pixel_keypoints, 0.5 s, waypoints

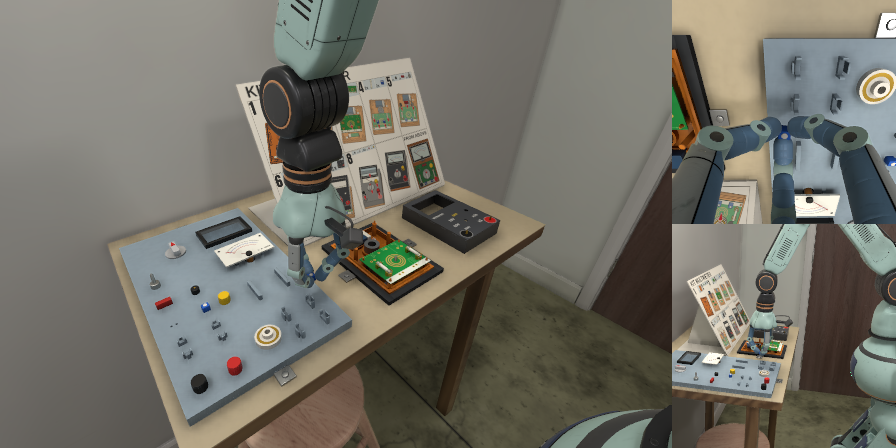R -35 73 527, 0 83 55, -99 6 -10, 8, tips 0 -11 146, 11 6 146, -11 5 146. Camera 399, -1 -83 -55

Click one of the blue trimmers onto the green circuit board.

R556442554557544546544546548t500507496i490494494m512495494
